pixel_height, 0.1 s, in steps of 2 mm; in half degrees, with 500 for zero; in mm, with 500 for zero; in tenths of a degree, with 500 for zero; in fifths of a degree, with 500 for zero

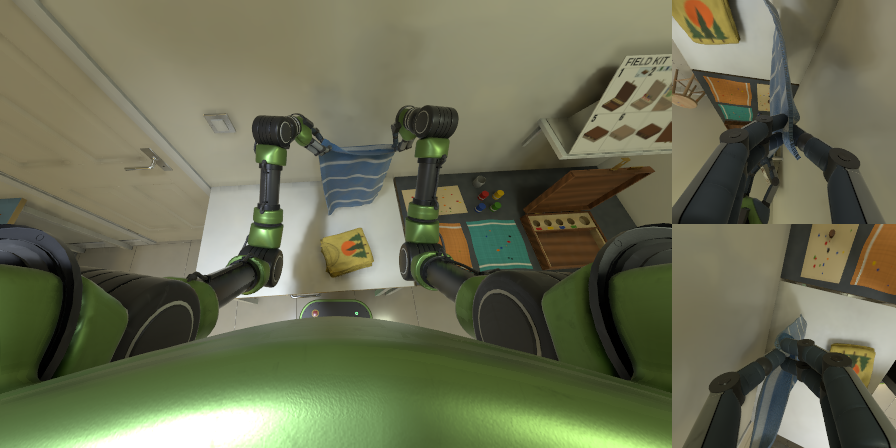R 207 585 558, 0 96 28, 38 26 -89, 0, tips 0 -7 145, 12 5 146, -12 2 146. L -37 585 542, 60 78 18, -19 -7 98, 0, tips 0 9 145, 12 -4 148, -12 -5 147. Base. Head 0 66. Camera 1820, 0 91 40, 100 0 0

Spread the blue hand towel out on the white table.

R394139626503509502500t500525485i500479488m500481489 L320141626509508500501t500472483i500524486m500523487 B500500500
